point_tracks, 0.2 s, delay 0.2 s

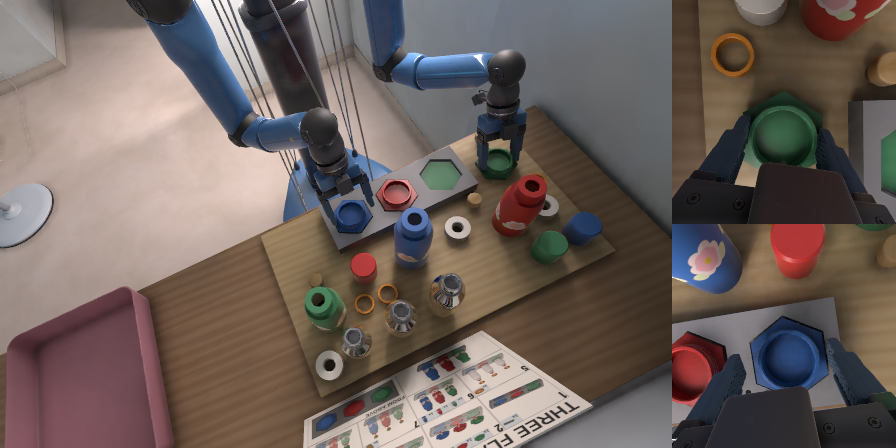R 36 -35 849, 31 70 64, -89 44 -5, 89. L 408 -163 892, 23 73 64, -97 26 5, 70. Base. Camera 829, -15 -43 -89
0: (334.4, 168.0, 0.772)
1: (370.3, 198.2, 0.852)
2: (329.6, 218.4, 0.846)
10: (501.0, 113.6, 0.816)
11: (479.8, 162.9, 0.895)
12: (515.3, 153.3, 0.890)
base: (0.000, 0.000, 0.000)

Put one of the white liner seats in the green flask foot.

0: (369.6, 154.8, 0.745)
1: (400.4, 187.1, 0.827)
2: (364.4, 206.4, 0.820)
10: (501.1, 113.6, 0.815)
11: (481.1, 162.5, 0.894)
12: (514.0, 153.6, 0.891)
